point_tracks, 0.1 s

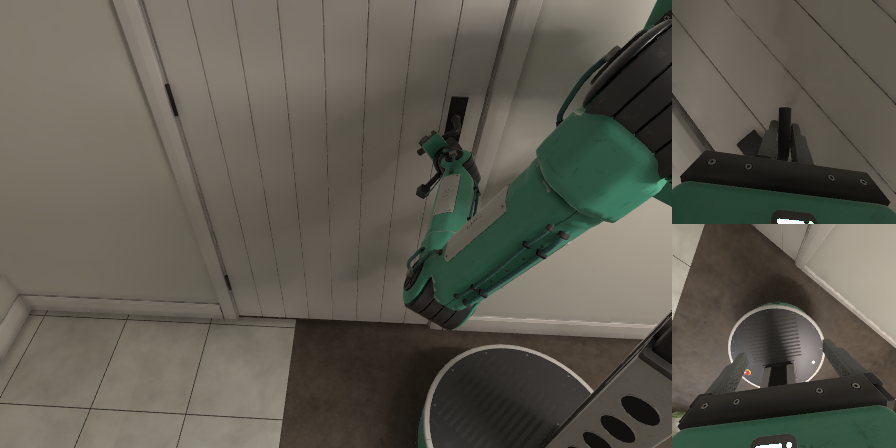R 442 133 1232, 1 67 74, 75 -50 44, 110. L 236 -203 1201, -16 -43 89, -64 -64 -43, 18. Camera 1721, -1 -67 -74
0: (516.4, 244.6, 1.143)
1: (488.9, 287.7, 1.203)
2: (518.3, 260.6, 1.260)
10: (444.7, 157.8, 1.095)
11: (423.3, 137.9, 1.193)
12: (431.7, 148.5, 1.210)

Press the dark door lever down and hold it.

0: (516.4, 244.3, 1.144)
1: (488.9, 287.4, 1.204)
2: (518.3, 260.4, 1.261)
10: (446.7, 160.5, 1.103)
11: (427.3, 143.5, 1.206)
12: (431.5, 149.1, 1.215)
